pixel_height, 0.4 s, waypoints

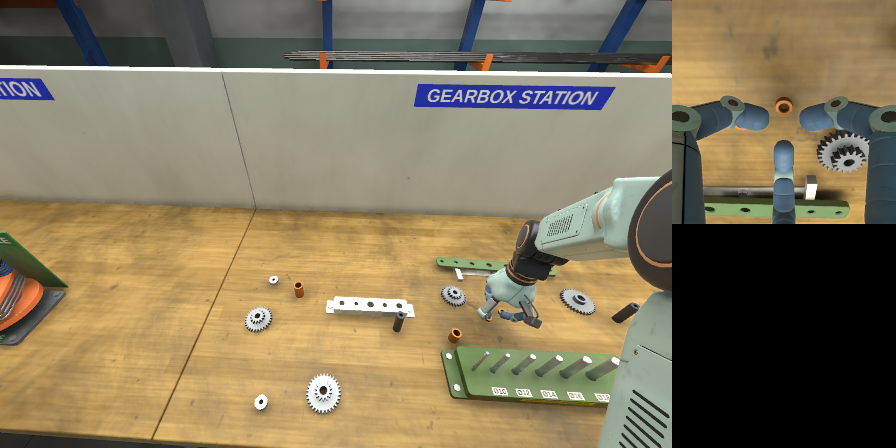R 398 611 351, 0 100 -1, -84 0 55, 28, tips 0 -22 132, 19 11 132, -19 11 132. Base. Camera 646, 0 66 75, 100 0 0

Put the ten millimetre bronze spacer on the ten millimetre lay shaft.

R486318000500500500501t500500500i500500500m500500500 B500500500
